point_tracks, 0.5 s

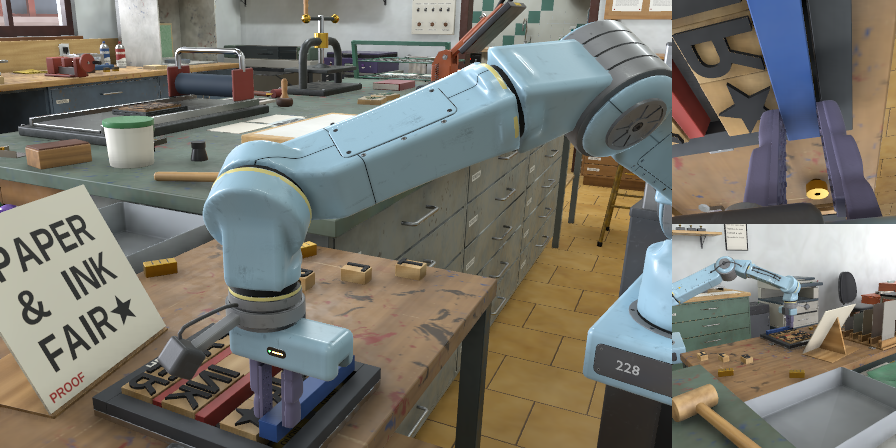R -62 166 595, -1 96 29, 88 14 -46, 19. Base. Camera 388, 0 -95 -30
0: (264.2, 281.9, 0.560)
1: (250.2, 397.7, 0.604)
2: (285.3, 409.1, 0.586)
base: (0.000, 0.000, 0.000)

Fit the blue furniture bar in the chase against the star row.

0: (244.2, 278.5, 0.571)
1: (234.4, 393.3, 0.613)
2: (263.3, 402.8, 0.598)
